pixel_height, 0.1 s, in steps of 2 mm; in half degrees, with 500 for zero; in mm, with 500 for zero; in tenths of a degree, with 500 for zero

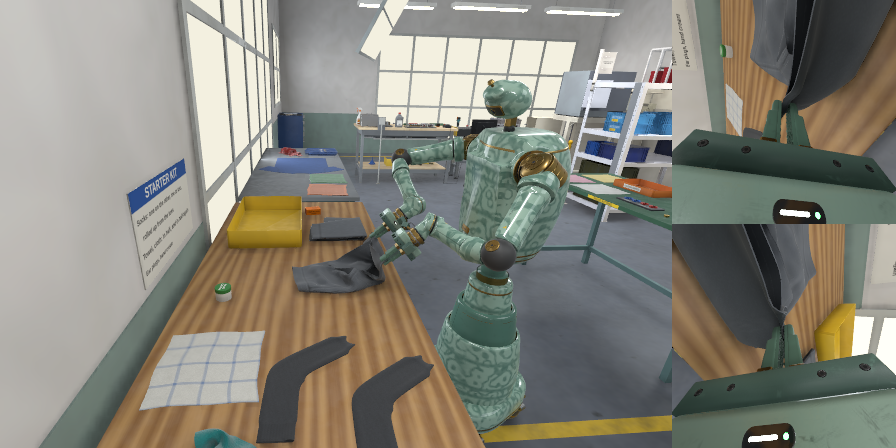R 169 584 1379, -77 64 -7, -64 -77 -4, 4. L 190 588 1173, -76 64 -6, 64 77 5, 9. Base. Camera 1518, 1 36 93, 100 -2 0

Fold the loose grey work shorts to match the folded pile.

R376239460501500502497 L388262459500500501496 B500500500
